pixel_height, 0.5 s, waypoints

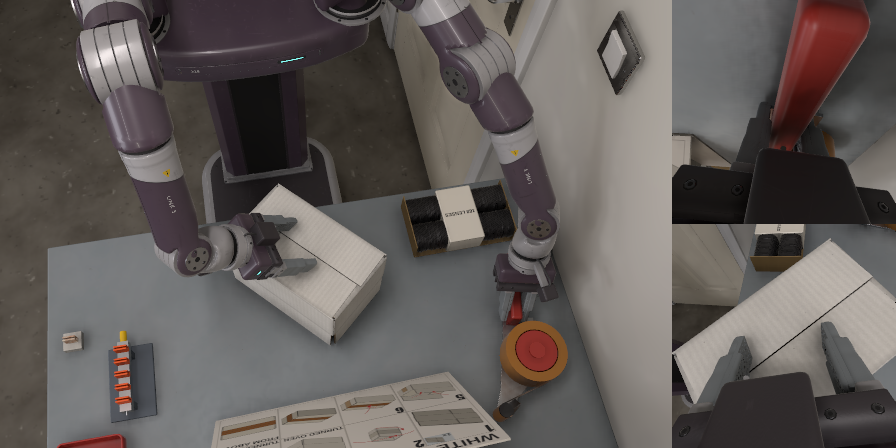R -52 1023 435, 68 66 31, 42 0 -91, 70. L 343 1183 371, -1 89 -45, 100 -1 -3, 26. Base. Camera 1205, 1 91 42, 100 -1 0

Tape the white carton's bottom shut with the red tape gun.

R296245175500500501500 L515299067500499501474 B500500500
